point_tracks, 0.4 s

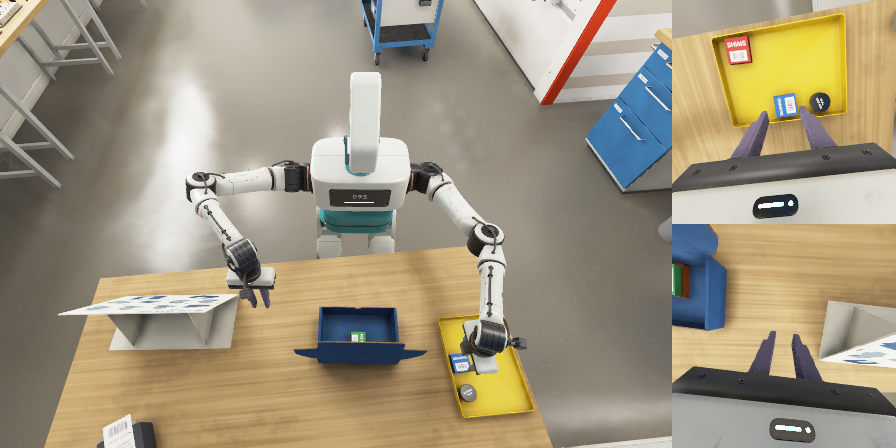R -238 251 1036, 2 68 73, -100 -1 4, 30. L 400 397 978, 15 52 84, 8 84 -53, 58. Base. Camera 1960, -2 -54 -84
0: (252.2, 281.3, 0.948)
1: (267.9, 302.1, 1.035)
2: (252.2, 301.8, 1.037)
10: (476.8, 347.3, 0.877)
11: (472.2, 369.3, 0.957)
12: (464.3, 341.7, 0.999)
base: (0.000, 0.000, 0.000)

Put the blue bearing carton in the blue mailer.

0: (252.1, 281.3, 0.948)
1: (267.8, 302.1, 1.035)
2: (252.2, 301.8, 1.037)
10: (478.0, 349.5, 0.878)
11: (474.4, 371.4, 0.957)
12: (465.5, 343.9, 0.999)
